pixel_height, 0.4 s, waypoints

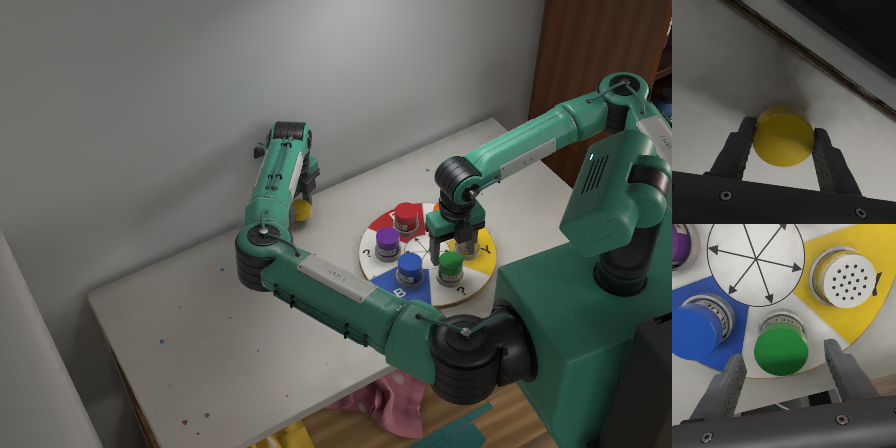R 179 1377 1204, 0 100 0, 93 0 38, 70. L -146 1423 1391, 1 100 0, 60 -1 80, 50. Base. Camera 1465, -3 73 68, 100 4 0

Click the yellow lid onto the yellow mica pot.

R489231121 L325194100500500500489 B500500500
